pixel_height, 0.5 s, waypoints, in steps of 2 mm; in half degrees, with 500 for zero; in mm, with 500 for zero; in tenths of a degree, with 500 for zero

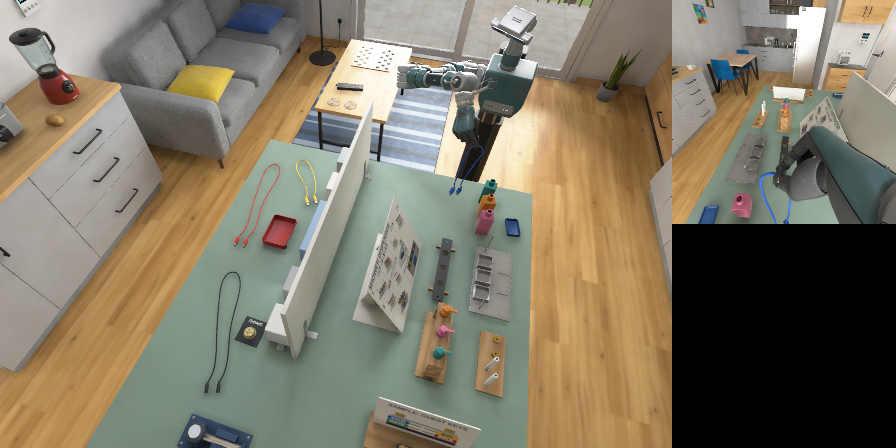R 501 1000 1111, 47 84 -27, -48 -1 -87, 0, tips 15 38 125, 16 52 126, 6 45 63, -10 43 56, -22 42 51. Base. Camera 2289, -1 80 60, 100 1 0

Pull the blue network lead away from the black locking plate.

R475143645t502520492i504480491m500500500r500500500l500500500
